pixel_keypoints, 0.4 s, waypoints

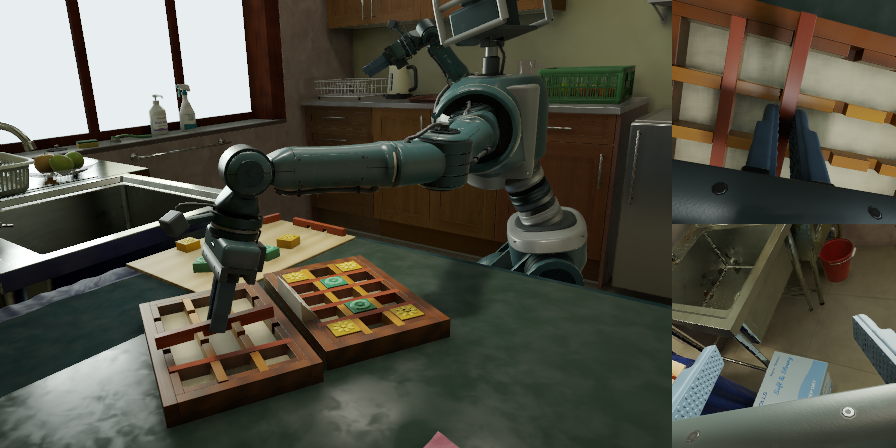R 103 -473 1638, -83 49 26, 18 -19 96, 110. L -161 131 716, -22 96 17, -42 -25 87, 11. Base. Camera 391, -4 -95 -30

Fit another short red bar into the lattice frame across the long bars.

R565238500 L399515501381636495384645508 B500500500
